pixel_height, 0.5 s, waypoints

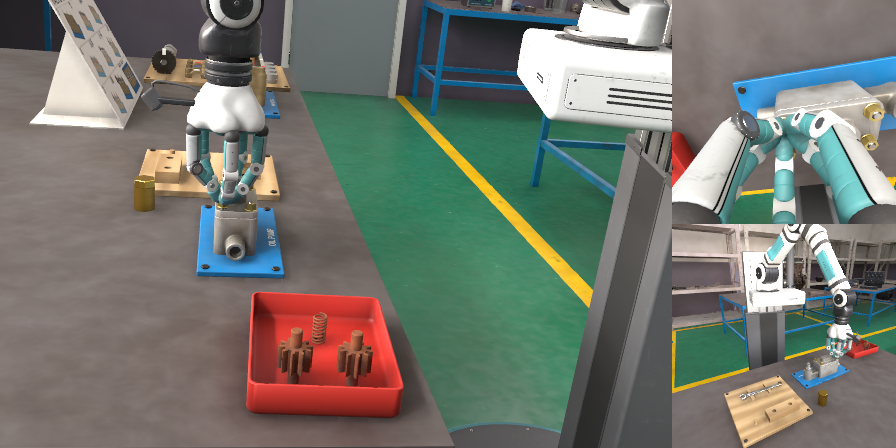R -120 345 1012, 0 100 0, 83 0 56, 3, tips 0 -8 145, 11 -3 146, 6 9 146, -6 9 146, -10 -3 146. Camera 441, 3 35 94, 100 -9 0

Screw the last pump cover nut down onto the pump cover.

R223185104499436500512t500492502i504498501m503504501r497504500l496498501
